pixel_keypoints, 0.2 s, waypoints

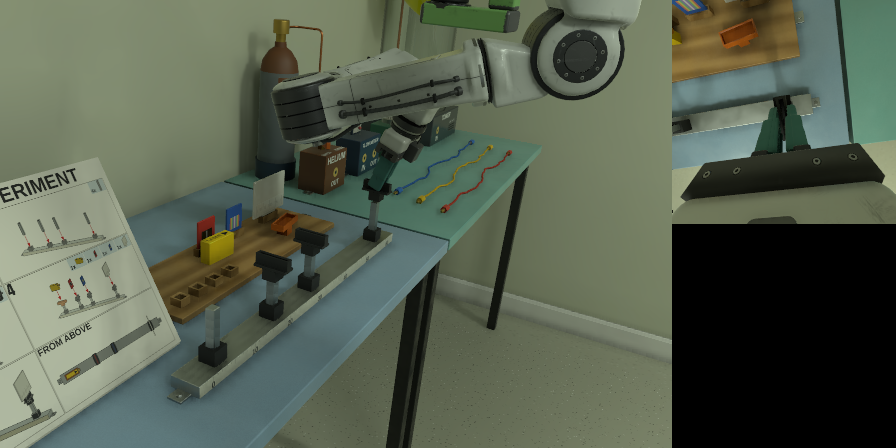R 87 -88 1282, -39 78 50, 47 -30 83, 11. Base. Camera 541, 8 -92 -37

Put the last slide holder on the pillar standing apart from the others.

R566364502538439504543435500 B500500500
